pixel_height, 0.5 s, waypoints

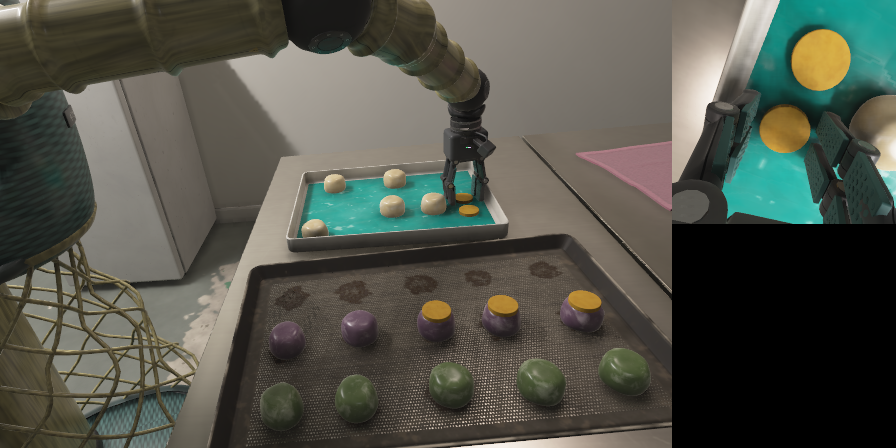R 239 472 921, 0 100 0, -99 0 -10, 51. Base. Camera 496, -5 49 87, 99 11 0

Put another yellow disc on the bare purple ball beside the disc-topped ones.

R463189030500500500485 B500500500
